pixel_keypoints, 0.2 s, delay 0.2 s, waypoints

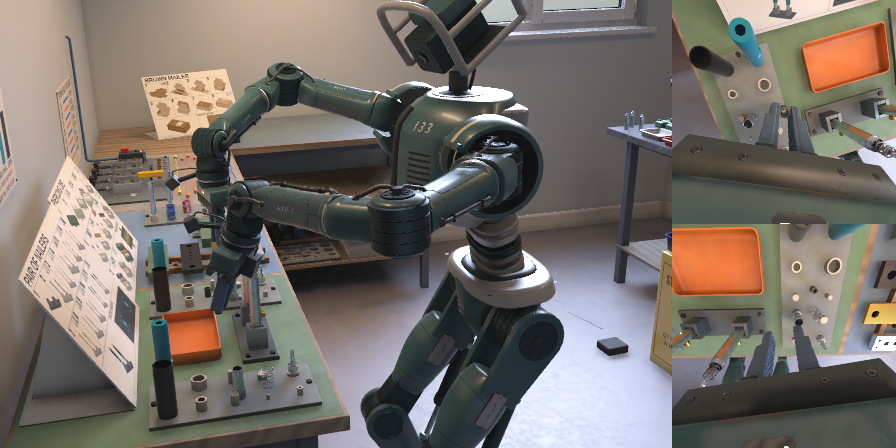R -253 30 1617, 3 94 33, -43 -28 86, 25. L -205 139 1327, -31 87 39, 26 -32 91, 13. Base. Camera 1498, -3 -95 -33

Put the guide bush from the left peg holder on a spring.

R371457524379540524371530523 L411491522395576513392582521
